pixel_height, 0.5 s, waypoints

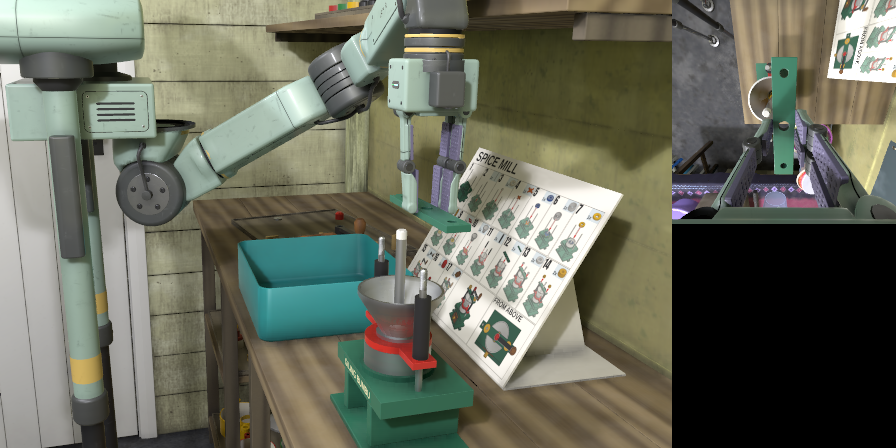R 104 160 742, 0 100 -1, 96 0 28, 28. Base. Camera 448, 0 25 97, 100 -1 0

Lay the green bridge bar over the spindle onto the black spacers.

R402205275500500500489 B500500500
